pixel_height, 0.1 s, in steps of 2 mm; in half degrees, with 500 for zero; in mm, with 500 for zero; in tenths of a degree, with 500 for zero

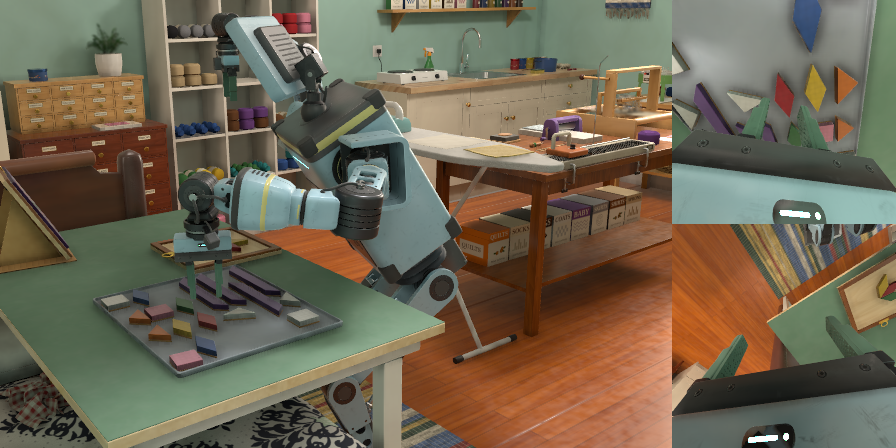R -328 259 2296, 0 100 0, 29 0 -96, 110. L -271 552 1403, 0 100 0, -99 0 -16, 40. Base. Camera 1455, 0 28 96, 100 1 0

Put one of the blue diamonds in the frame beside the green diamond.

R229094598 L204305447499495500500
